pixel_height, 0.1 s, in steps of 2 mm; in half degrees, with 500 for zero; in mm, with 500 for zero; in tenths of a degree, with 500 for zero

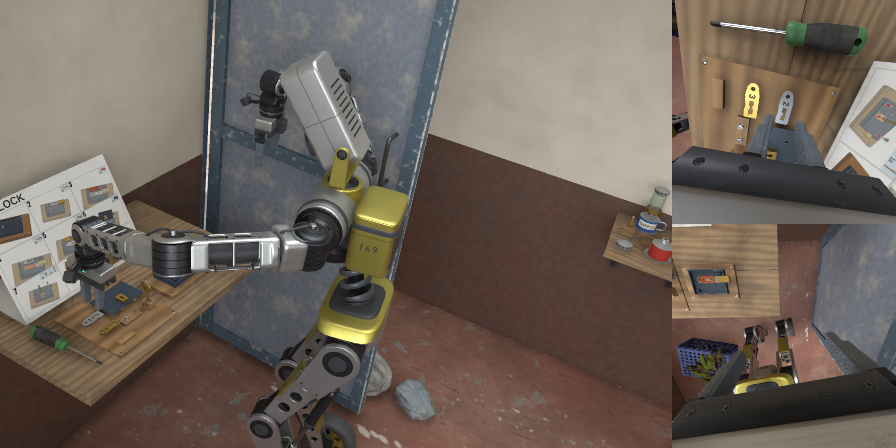R -74 853 1692, 0 100 0, 28 0 96, 110. L -447 1117 1293, 0 100 0, -88 0 47, 30. Base. Camera 2005, 8 53 85, 99 -14 0

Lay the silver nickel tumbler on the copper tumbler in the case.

L092302441 B500500500
